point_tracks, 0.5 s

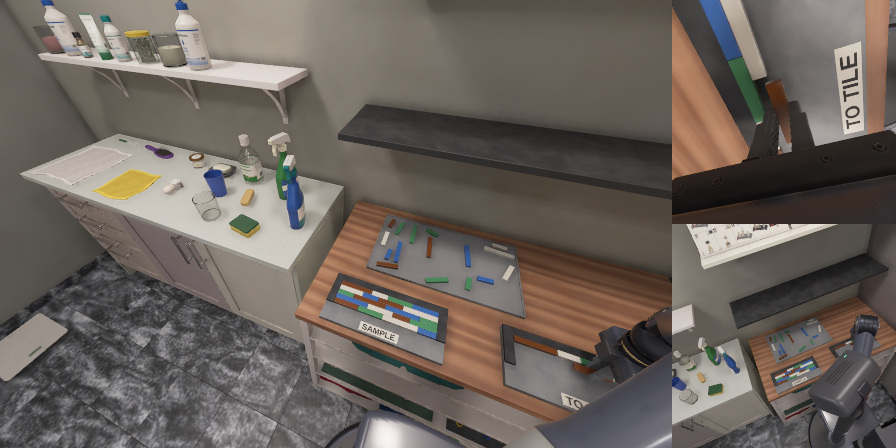R 621 354 601, 0 73 69, -37 64 -67, 15. Base. Camera 1535, 0 -73 -68
0: (635.5, 351.9, 0.519)
1: (592.0, 363.3, 0.613)
2: (596.7, 378.3, 0.589)
base: (0.000, 0.000, 0.000)

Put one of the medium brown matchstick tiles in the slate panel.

0: (631.2, 353.7, 0.526)
1: (589.8, 367.8, 0.615)
2: (592.3, 376.4, 0.602)
